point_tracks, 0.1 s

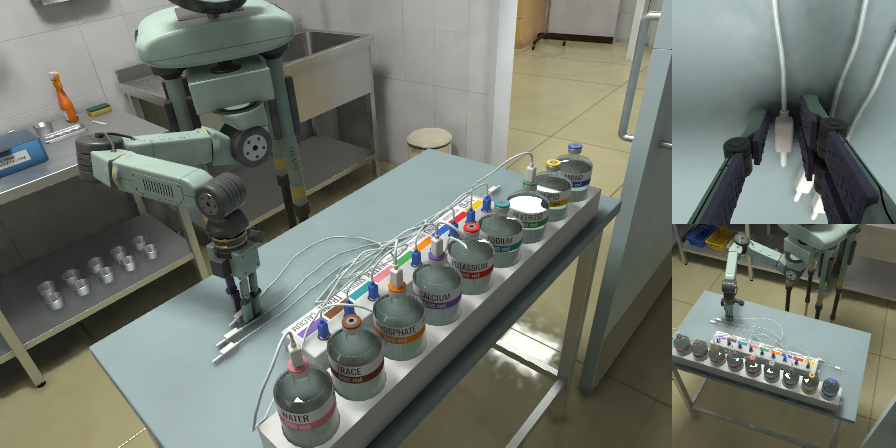R -185 166 993, 8 88 47, 85 19 -49, 26. Base. Camera 666, -12 -84 -53
0: (232.7, 254.7, 0.936)
1: (234.5, 302.0, 1.005)
2: (251.8, 308.3, 0.982)
base: (0.000, 0.000, 0.000)

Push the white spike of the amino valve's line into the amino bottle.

0: (232.7, 254.8, 0.936)
1: (239.3, 303.9, 0.998)
2: (246.8, 306.6, 0.988)
